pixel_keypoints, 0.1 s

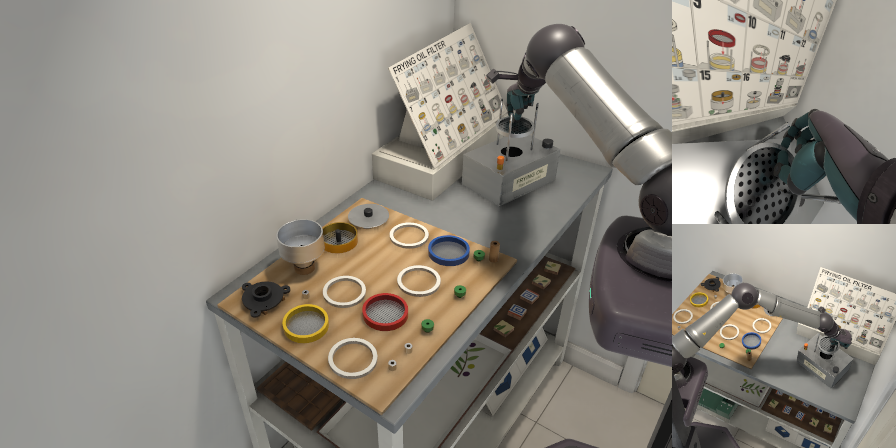R 495 -289 1575, 8 81 59, 4 -59 81, 0, tips 18 36 106, 20 53 109, 6 45 63, -10 42 56, -22 41 51. Base. Camera 1769, -8 -81 -59

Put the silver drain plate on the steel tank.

R678308517675370514672363518t500506497i501494496m500500500r500500500l501499501 B500500500
